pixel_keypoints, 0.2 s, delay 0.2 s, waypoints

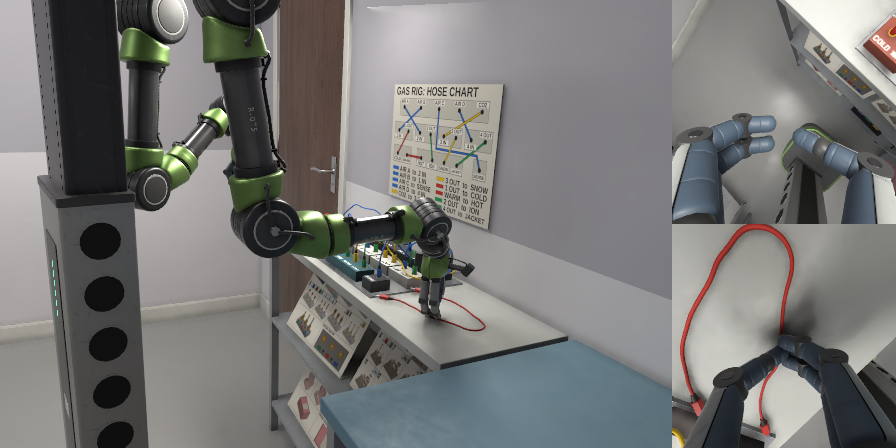R 218 197 1168, -1 97 24, -48 20 -85, 0, tips 0 -4 144, 12 2 146, -12 3 145. L -262 -98 1499, -13 83 55, 87 36 -34, 16, tips 0 17 130, 12 -16 131, -12 -16 130. Base. Camera 1334, 3 -97 -24

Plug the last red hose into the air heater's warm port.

R575559472574635472571639472t500509495i500492496m500494498 L410392500415452499403443501t500500500i500501500m500501500 B500500500
